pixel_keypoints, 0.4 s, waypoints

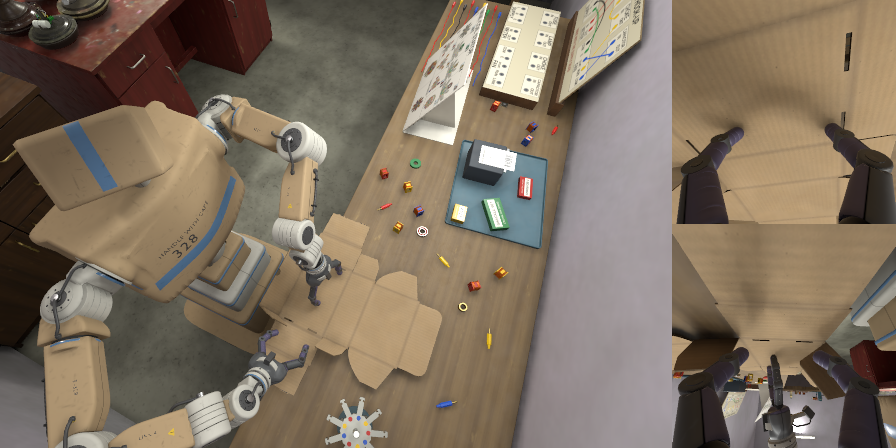R -128 315 891, 31 -25 92, -91 -37 21, 75, tips 0 -49 146, 0 42 147. L -22 187 985, 21 54 81, 57 -74 35, 95, tips 0 56 146, 0 -56 146. Base. Camera 1785, -3 -44 -90

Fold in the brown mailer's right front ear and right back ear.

R433734481466697487445680480t500513500i500481500 L482567509501572506481615510t500498501i500500501 B500500500
